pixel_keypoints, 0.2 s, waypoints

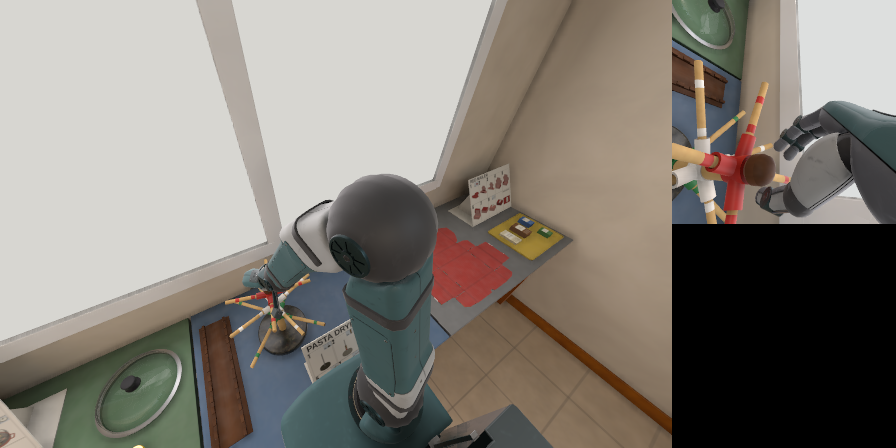R -220 190 707, 8 37 92, -98 -13 14, 44, tips 15 17 124, 24 77 126, 6 76 125. Base. Camera 966, 0 -74 -67

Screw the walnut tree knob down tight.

R415587524439595522423590519t500500500i500501500m500501500 B499500500
